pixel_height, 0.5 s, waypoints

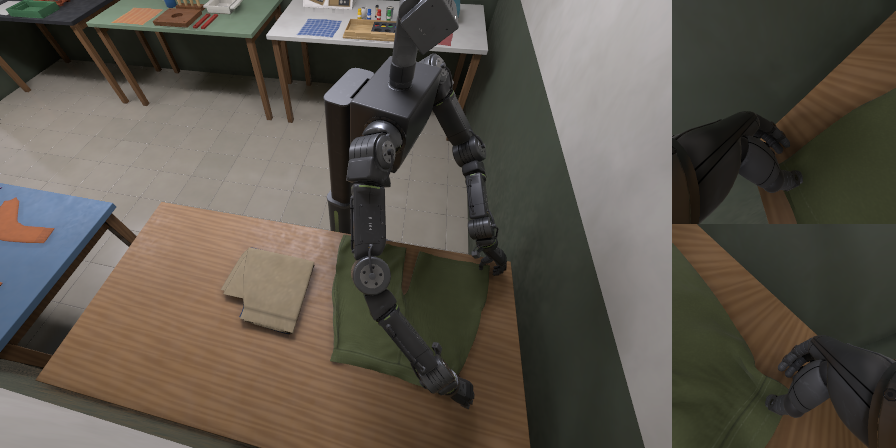R 305 1015 110, -3 100 1, 96 4 -28, 34, tips 13 16 104, 18 63 105, 3 62 105, -11 63 103, -23 64 92. L 514 1018 489, -8 99 -10, -92 -4 38, 34, tips 13 -16 105, 18 -62 105, 3 -63 105, -11 -63 102, -23 -65 92. Base. Camera 1045, -3 82 57, 100 4 0

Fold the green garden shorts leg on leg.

R451388014500500500499t500500500i500500500m500500500r500500500l500499500 L486271013500500500501t500501500i500500500m500500500r500500500l500500500 B500500500
